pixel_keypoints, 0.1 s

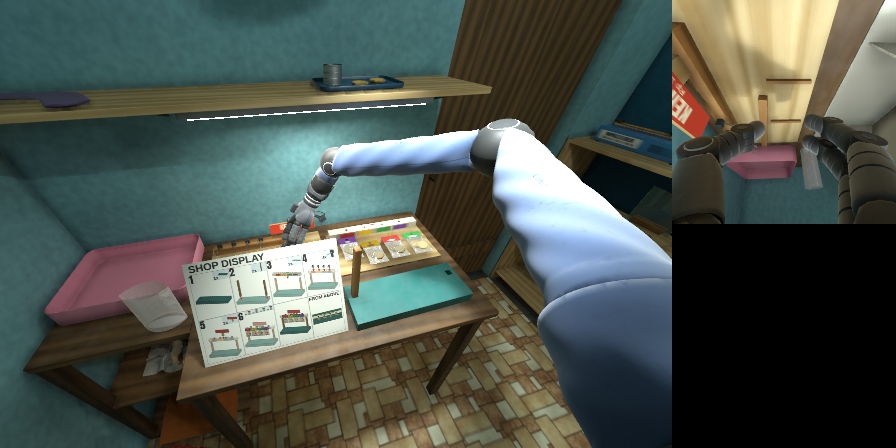R -183 65 924, -54 77 35, 24 53 -81, 50, tips 0 -37 176, 15 35 178, -15 36 178. Base. Head -11 37. Camera 751, 0 -79 -61

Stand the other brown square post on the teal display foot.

R447488483437520496438537496t500500500i500500500m500500500 B500500500
